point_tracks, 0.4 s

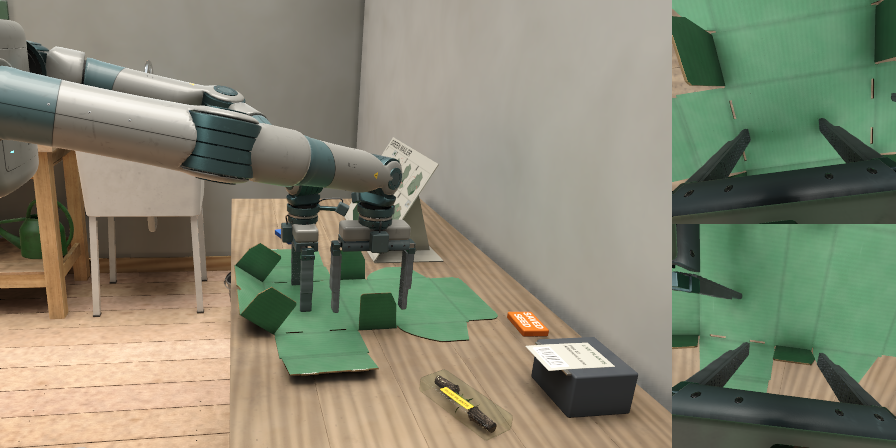R 65 156 1128, -5 95 30, 98 -2 21, 126. L -78 151 1269, -4 95 30, 20 30 -93, 127. Base. Camera 542, 5 -95 -30
0: (372.4, 244.9, 1.092)
1: (332.0, 303.9, 1.113)
2: (403.5, 300.6, 1.143)
10: (301.4, 240.0, 1.233)
11: (305.1, 305.8, 1.200)
12: (295.3, 278.1, 1.337)
base: (0.000, 0.000, 0.000)

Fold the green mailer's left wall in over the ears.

0: (362.1, 231.0, 1.078)
1: (316.2, 288.0, 1.095)
2: (388.5, 291.0, 1.129)
10: (300.5, 247.7, 1.239)
11: (304.2, 313.4, 1.206)
12: (294.8, 285.0, 1.344)
